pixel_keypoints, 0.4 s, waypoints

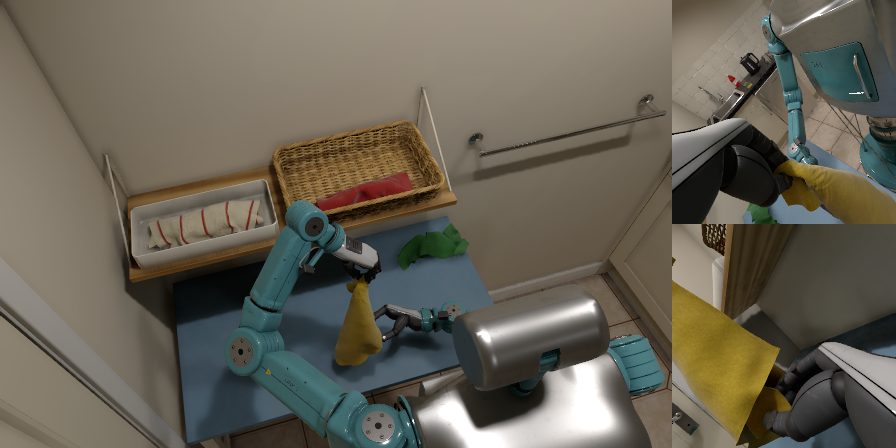R 97 291 1326, -75 56 -36, -66 -58 48, 17, tips 15 31 125, 21 62 126, 4 64 125. L 53 124 1133, 3 62 79, -100 1 3, 0, tips 12 -51 120, 20 -53 124, 4 -57 124. Base. Camera 1386, -3 -61 -79

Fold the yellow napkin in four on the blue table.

R568621500539668503533659497t500508500i500489500m500492500 L523535500518581500527581500t508478486i500520489m501511495 B500500500
